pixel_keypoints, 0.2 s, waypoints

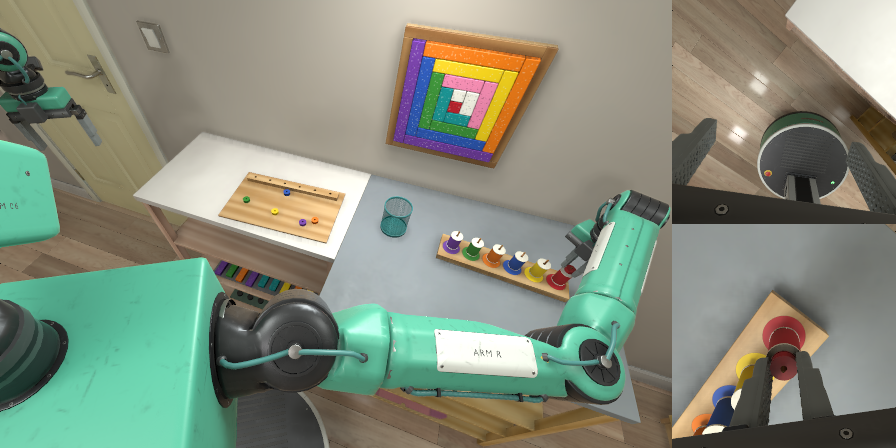R 589 108 771, -1 63 78, 41 71 -57, 21. L -634 -195 733, -2 63 77, 98 -12 13, 110. Base. Camera 753, 2 -63 -77

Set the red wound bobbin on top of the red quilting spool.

R765523505723551510742578498 L196304500263373500204380500 B500500500
